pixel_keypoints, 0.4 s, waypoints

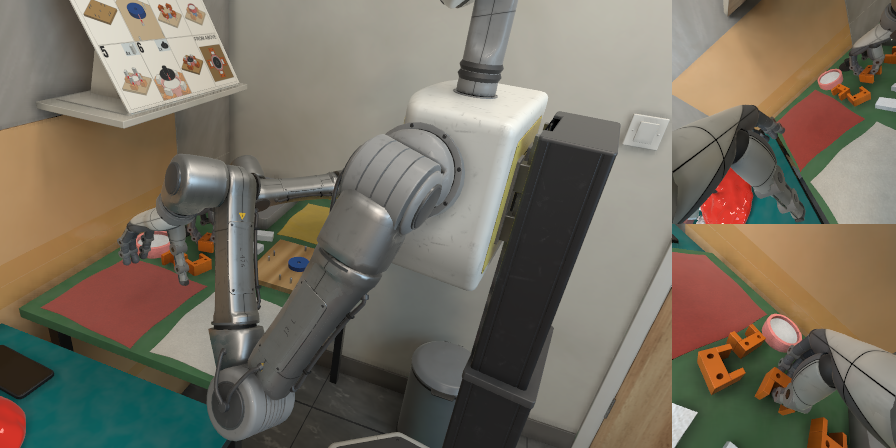R -352 43 1280, -10 88 46, -98 -18 13, 15, tips 16 35 134, 26 67 135, 6 66 135, -11 46 60. L -320 76 875, -10 88 46, 86 30 -40, 104, tips 9 10 133, 25 -112 135, 6 -113 135, -11 -113 131. Base. Camera 696, 10 -88 -46

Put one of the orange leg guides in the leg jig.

R386447483389510484382508483t501519494i499492497m500490496r500501500 L322473500351577500304544500 B500500500
